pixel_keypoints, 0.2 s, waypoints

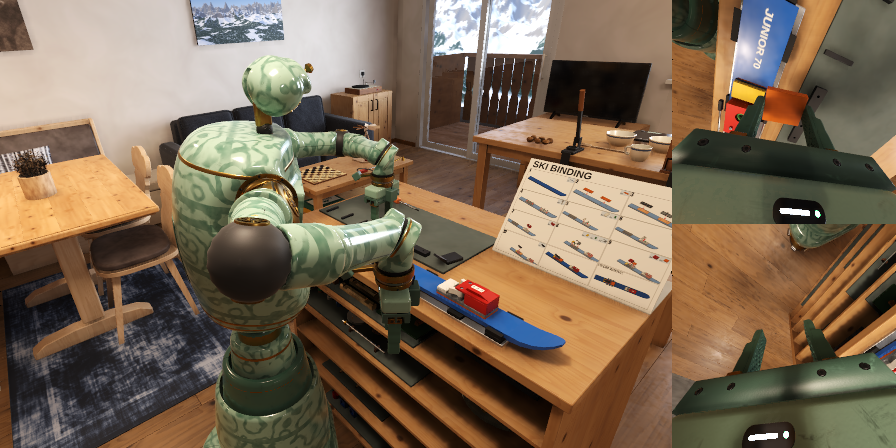R 104 207 760, 4 90 44, 3 -44 90, 54. L 140 -10 1250, 3 89 45, 69 -34 63, 51. Base. Camera 653, -4 -90 -44

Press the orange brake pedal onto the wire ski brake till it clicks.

R556584500556685500553644500 L552448461557499459544509465 B500500500
